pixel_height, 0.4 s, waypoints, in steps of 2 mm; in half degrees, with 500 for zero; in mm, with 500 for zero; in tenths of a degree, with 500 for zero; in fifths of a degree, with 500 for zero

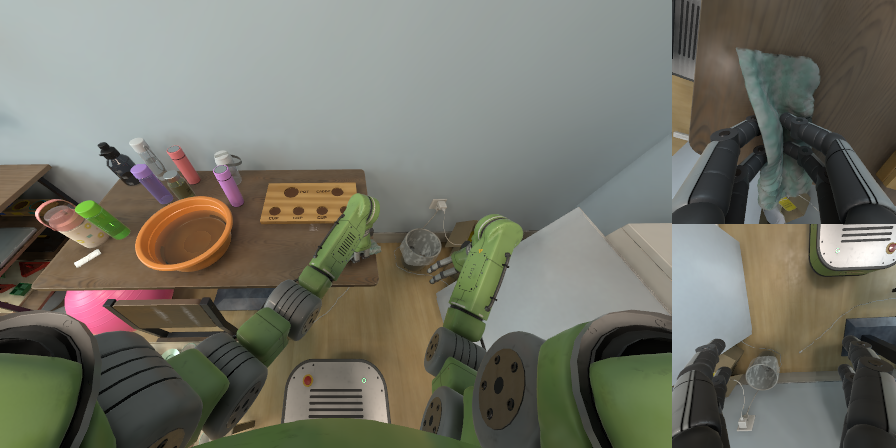R 391 700 306, 0 100 0, -100 0 1, 126, tips 18 -74 147, 18 74 147, -18 74 147, -18 -74 147. L 73 721 402, 0 100 1, -33 -1 94, 0, tips 19 2 146, 18 -12 146, -18 -8 147, -18 6 147. Base. Head 0 53. Camera 1486, 0 80 60, 100 0 0

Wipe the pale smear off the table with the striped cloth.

R453275393 L359262381499500500500t499475483i500536478m500537474r500464475 B500500500
